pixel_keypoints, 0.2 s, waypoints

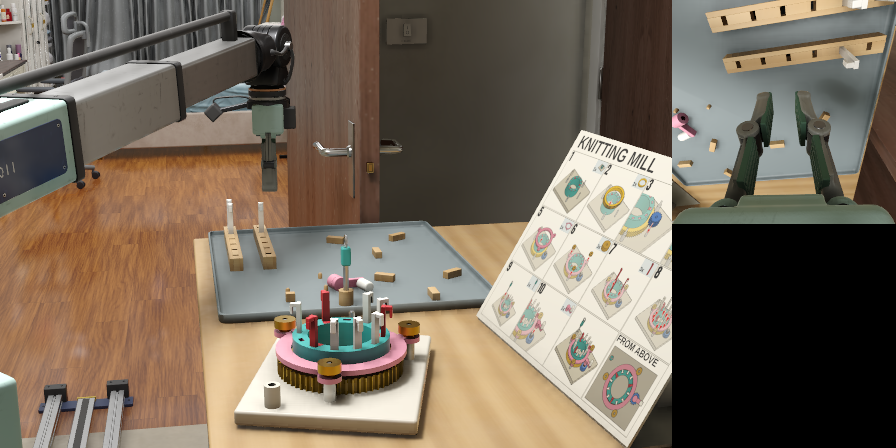R -114 -74 1697, 1 97 24, -6 -24 97, 21. Base. Camera 479, -1 -97 -24

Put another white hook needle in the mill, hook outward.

R424332535427436535425429534 B500500500
